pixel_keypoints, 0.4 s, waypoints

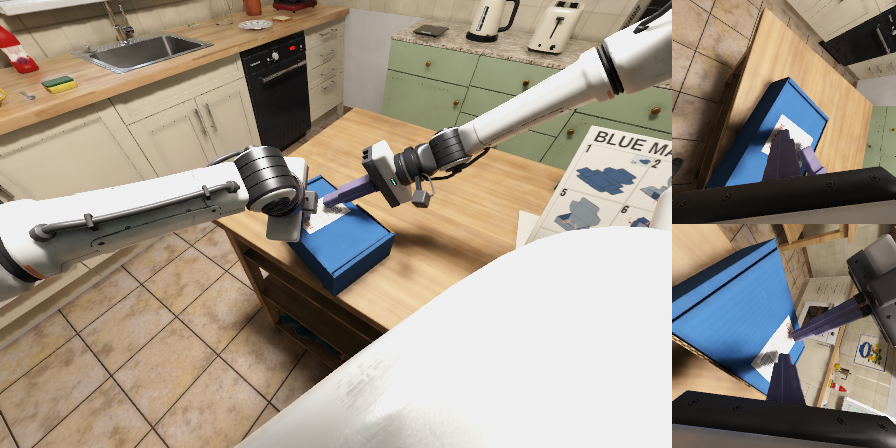R -14 -52 586, -83 30 47, -55 -59 -59, 0. L -68 -21 561, 6 11 99, 9 -99 11, 0. Base. Head -34 49. Camera 1361, 0 -66 -75

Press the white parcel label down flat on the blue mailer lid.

R535443504490478506485469506 L454476513467481511466499510 B500500500
